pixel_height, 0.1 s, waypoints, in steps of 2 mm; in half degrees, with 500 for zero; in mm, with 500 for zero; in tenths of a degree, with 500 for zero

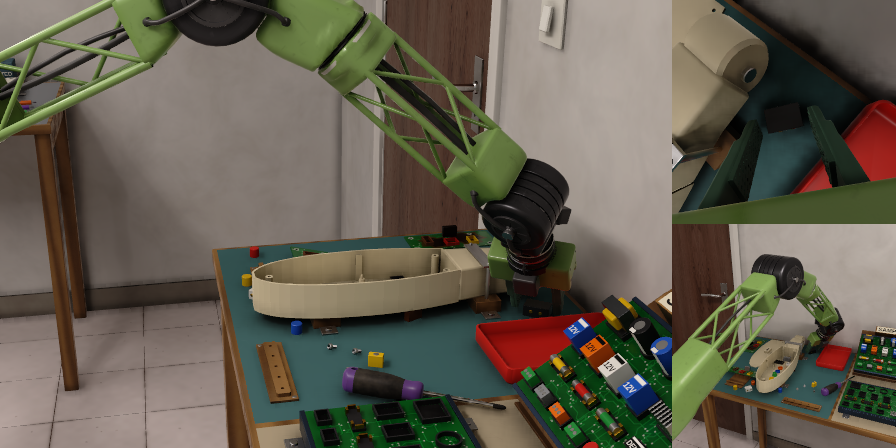R 299 594 1219, 23 83 51, 91 0 -42, 51. Base. Camera 1414, 0 36 93, 100 0 0

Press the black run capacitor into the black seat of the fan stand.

R537307405500500500449 B500500500
